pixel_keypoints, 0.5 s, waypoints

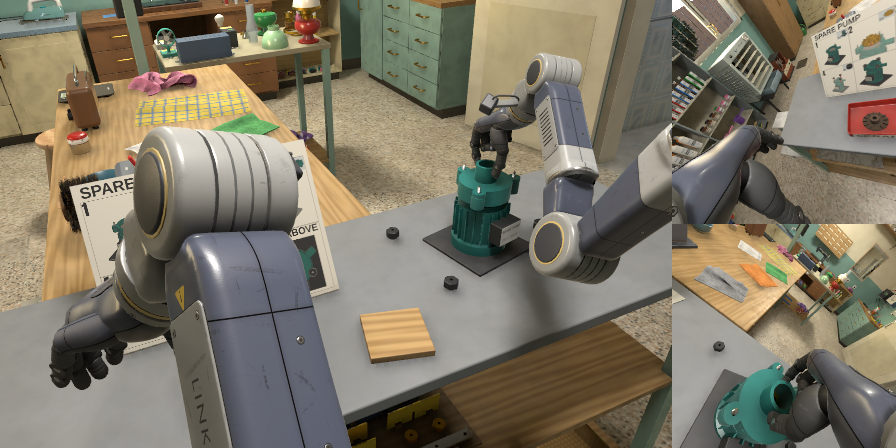R 302 -117 1059, 4 85 53, -40 -48 78, 25, tips 16 20 124, 16 75 125, 6 45 62, -11 43 56, -22 42 51. L -148 129 442, 5 85 53, 89 20 -40, 96, tips 15 12 123, 21 -106 124, 4 -106 125, -13 -107 122, -28 -104 102. Base. Camera 667, -4 -85 -53

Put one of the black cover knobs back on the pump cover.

R656327501658420496641404505t500492500i500508500m500498508r500498506l501498505 L287554502379762502274696502 B500500500
